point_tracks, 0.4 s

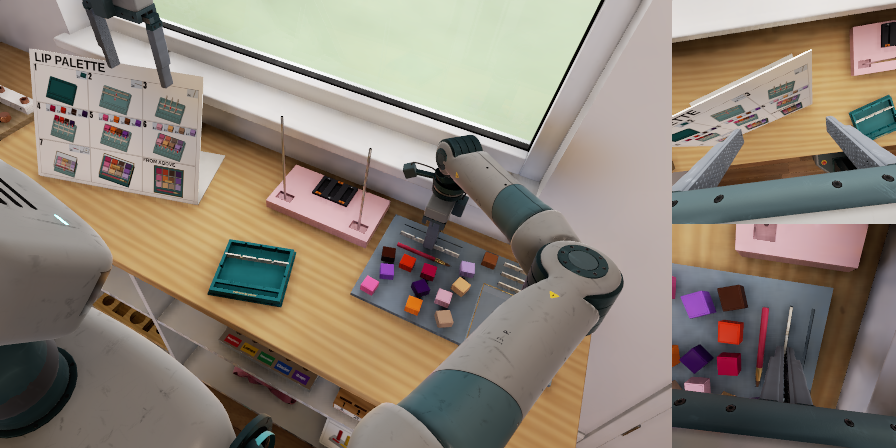R 218 41 1027, -5 65 75, 46 -66 60, 3. L -398 -311 894, -6 65 75, 89 38 -26, 128. Base. Camera 813, 6 -65 -76
0: (441.1, 205.2, 0.937)
1: (427.3, 243.9, 1.020)
2: (430.6, 237.2, 1.034)
10: (119.6, 8.5, 0.804)
11: (166.9, 79.8, 0.875)
12: (110.0, 58.7, 0.913)
base: (0.000, 0.000, 0.000)

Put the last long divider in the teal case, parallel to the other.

0: (441.8, 193.8, 0.873)
1: (427.2, 235.9, 0.957)
2: (430.1, 229.8, 0.969)
10: (119.8, 8.5, 0.804)
11: (167.0, 79.9, 0.875)
12: (110.1, 58.7, 0.913)
